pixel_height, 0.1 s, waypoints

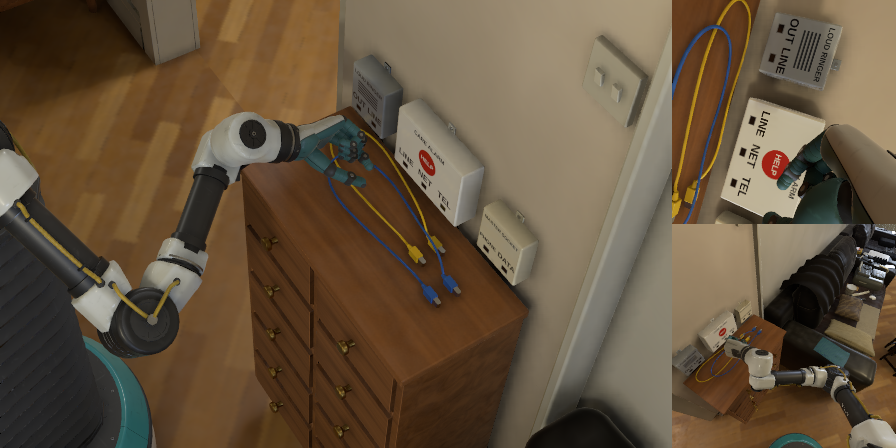R 72 1360 1155, 81 50 -32, 33 6 94, 12, tips 15 28 124, 15 66 125, 6 44 74, -10 40 66, -22 39 60. Base. Camera 1511, 2 79 61, 100 -2 0

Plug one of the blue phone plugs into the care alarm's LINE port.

R388212126505539507499t500500500i500500501m500500500r500500500l500500500 B500500501
